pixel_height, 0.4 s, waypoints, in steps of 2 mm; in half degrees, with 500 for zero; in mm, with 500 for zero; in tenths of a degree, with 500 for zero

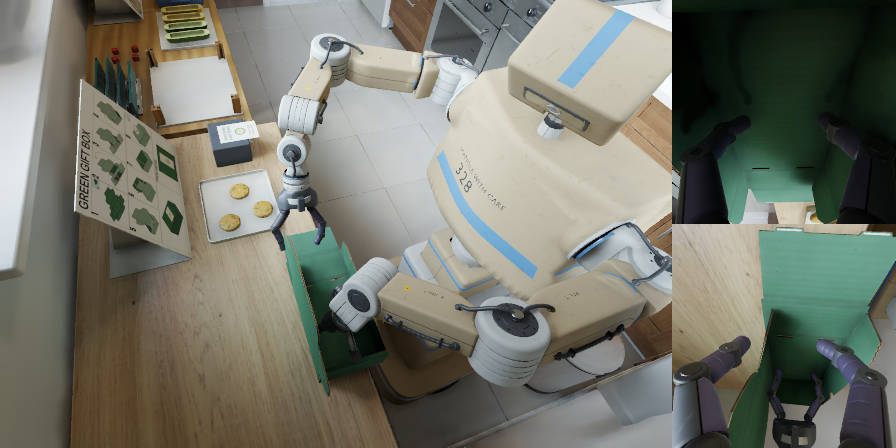R -31 776 479, 7 89 -45, 96 7 29, 69, tips 0 -43 146, 0 42 147. L 62 830 291, -6 98 19, -95 0 -32, 70, tips 0 44 146, 0 -43 147. Base. Camera 1608, 6 82 57, 100 -7 0

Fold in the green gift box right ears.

R300256400491503498501t500500500i500500500 L335328381500500500501t500500499i500499500 B500500500
